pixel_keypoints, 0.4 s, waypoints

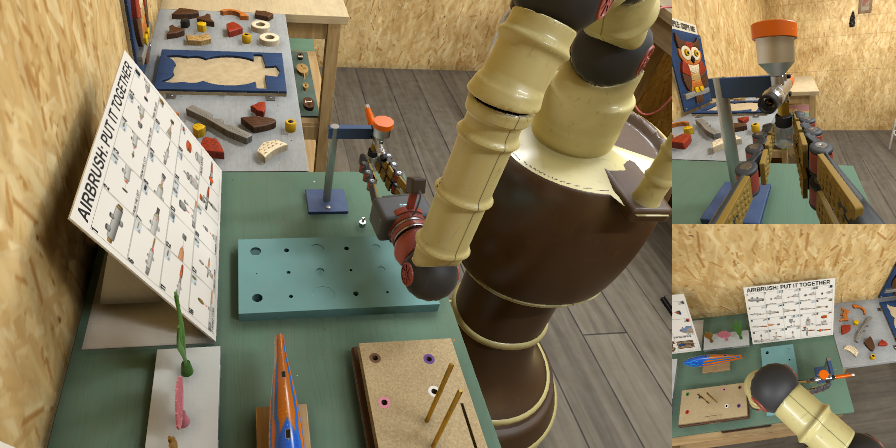R 69 -112 999, -26 -67 69, 96 -10 26, 20. Base. Camera 713, 10 -73 -68

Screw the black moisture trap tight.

R594450537534410497546399507 B500500500
